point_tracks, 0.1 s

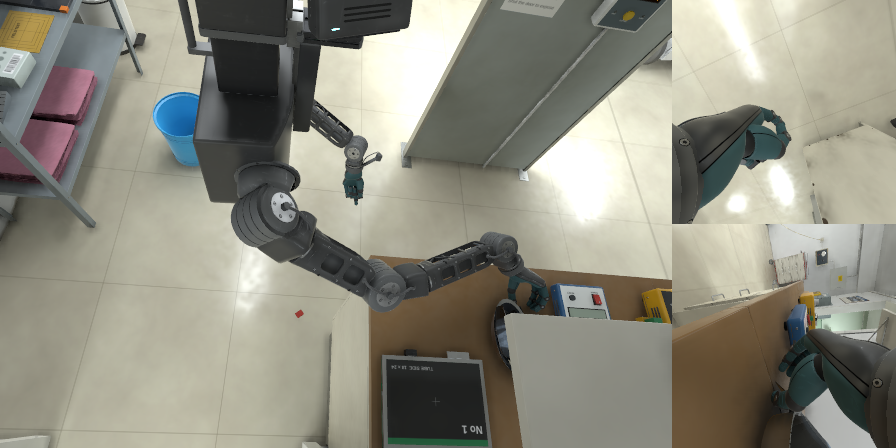R 531 228 1134, 3 93 36, 99 -7 9, 32, tips 15 23 124, 21 70 125, 4 70 125, -13 71 122. L 81 -77 1506, 11 99 8, 23 5 -97, 0, tips 33 -78 94, 28 -110 121, 6 -40 64, -10 -37 59. Base. Camera 1910, 15 -41 -90
0: (527.7, 265.3, 1.091)
1: (513.2, 304.0, 1.131)
2: (530.5, 302.3, 1.136)
3: (0.015, 0.023, 0.124)
4: (0.021, 0.070, 0.125)
5: (0.004, 0.070, 0.125)
6: (-0.013, 0.071, 0.122)
10: (353.2, 170.9, 1.496)
11: (357.1, 202.7, 1.496)
12: (355.6, 202.7, 1.515)
13: (0.033, -0.078, 0.094)
14: (0.028, -0.110, 0.121)
15: (0.006, -0.040, 0.064)
16: (-0.010, -0.037, 0.059)
base: (0.000, 0.000, 0.000)

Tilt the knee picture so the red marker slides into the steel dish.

0: (528.9, 269.0, 1.087)
1: (514.2, 307.6, 1.127)
2: (531.7, 305.9, 1.132)
10: (353.1, 171.0, 1.496)
11: (357.0, 202.8, 1.496)
12: (355.5, 202.8, 1.515)
13: (0.032, -0.079, 0.095)
14: (0.029, -0.110, 0.121)
15: (0.005, -0.039, 0.064)
